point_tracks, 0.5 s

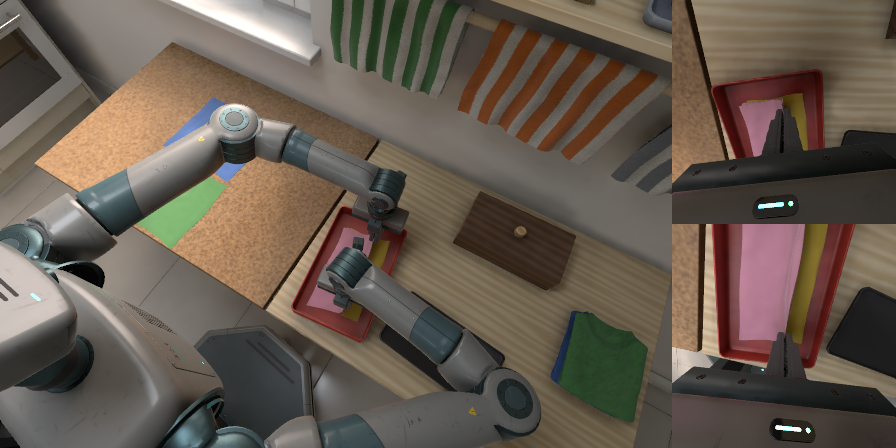R 27 199 958, 0 43 90, 91 37 -18, 2. L 107 35 1037, 0 43 90, 91 37 -18, 2. Base. Camera 1779, -1 -43 -90
0: (346.5, 288.4, 0.850)
1: (341.4, 299.3, 0.960)
2: (349.5, 302.8, 0.956)
10: (378.1, 216.7, 0.928)
11: (377.6, 237.3, 1.035)
12: (370.1, 234.3, 1.038)
base: (0.000, 0.000, 0.000)

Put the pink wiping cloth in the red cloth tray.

0: (356.1, 296.7, 0.874)
1: (350.2, 306.4, 0.984)
2: (358.0, 309.9, 0.980)
10: (386.1, 226.2, 0.952)
11: (384.5, 245.2, 1.059)
12: (377.9, 242.6, 1.062)
